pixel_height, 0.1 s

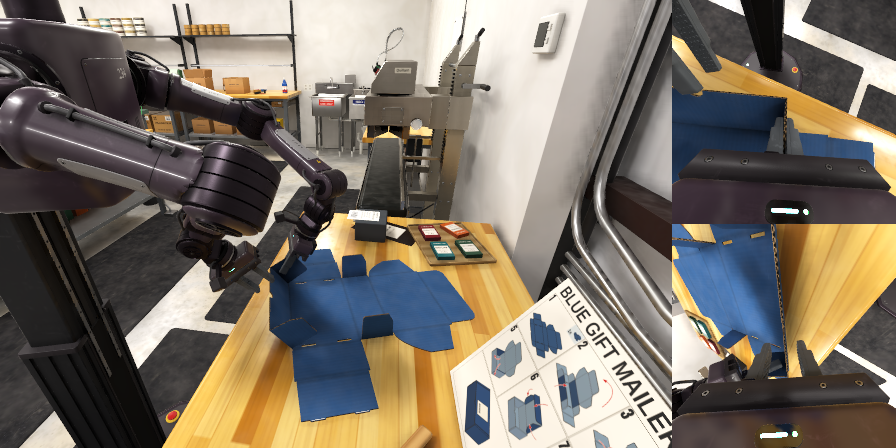R -185 504 653, 51 80 32, -81 57 -14, 36. L -149 538 762, -50 86 -10, -18 0 98, 2. Base. Camera 596, 0 46 89, 100 0 0

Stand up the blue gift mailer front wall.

R268286073500500500500 L283268056500500500498 B500500500
